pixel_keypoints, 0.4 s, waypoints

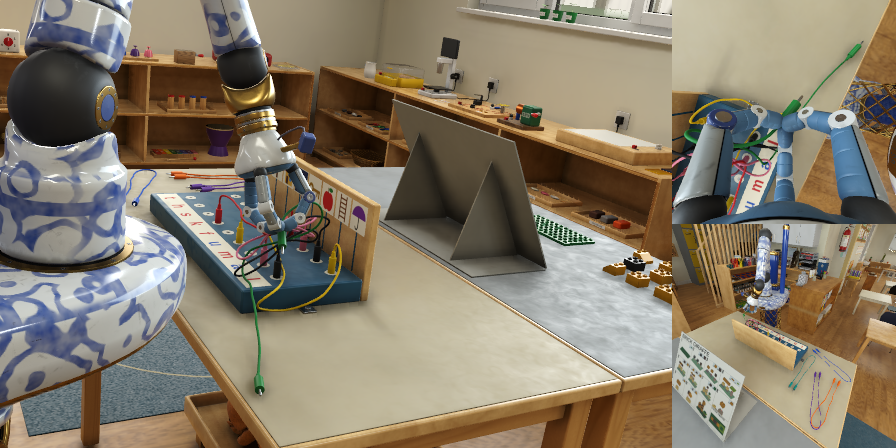R -80 12 1123, 22 97 3, -92 22 -32, 1, tips 0 -10 133, 5 3 130, -8 6 133. Base. Camera 1244, 12 -95 -30

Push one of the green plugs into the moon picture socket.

R419368566451470587441475594t500507495i495497497m508494493 B500500500
